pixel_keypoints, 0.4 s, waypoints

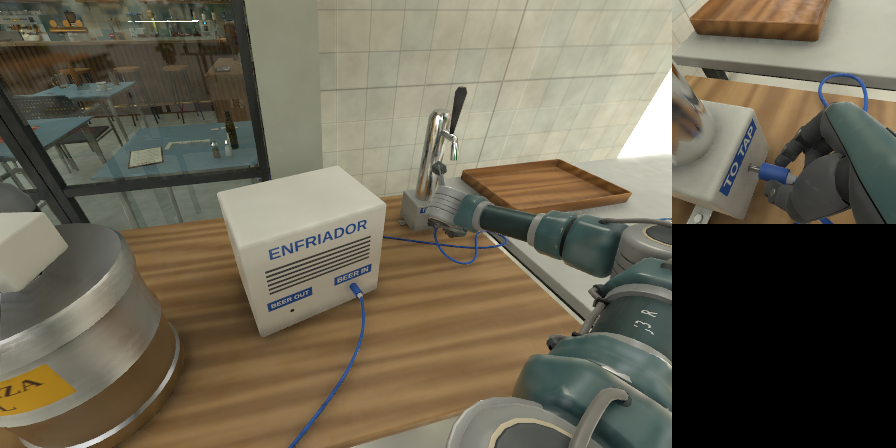R 283 -2 807, -25 26 93, 97 -2 26, 5, tips 16 33 124, 15 61 126, 7 45 63, -10 43 56, -22 42 51. Base. Head -44 36. Camera 524, 0 -81 -59

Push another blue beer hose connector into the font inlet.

R629482487595501487605501490t500496500i499505499m500500502r500499501l500498502
